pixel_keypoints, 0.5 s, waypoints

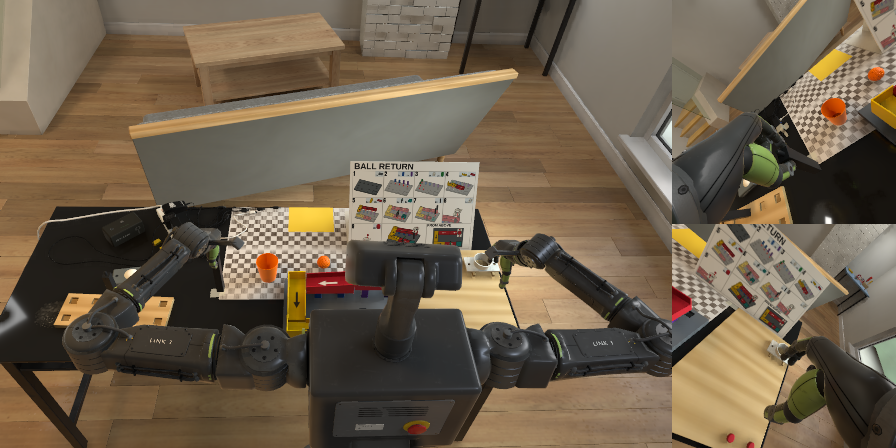R 438 128 1342, -4 71 70, -4 -70 71, 72, tips 15 3 125, 24 91 125, 6 90 125, -10 40 66, -21 39 60. L -323 97 1324, -5 69 72, 1 72 -69, 6, tips 15 -33 124, 15 -63 125, 6 -45 62, -10 -42 56, -22 -42 51. Base. Camera 1247, 5 -70 -71

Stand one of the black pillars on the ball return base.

R672523501665591498655548503t500500500i500501500m500500500r500500499l500500500 L453483511454533512454526508t501487496i502512496m500500500r500500500l500500500 B500500500
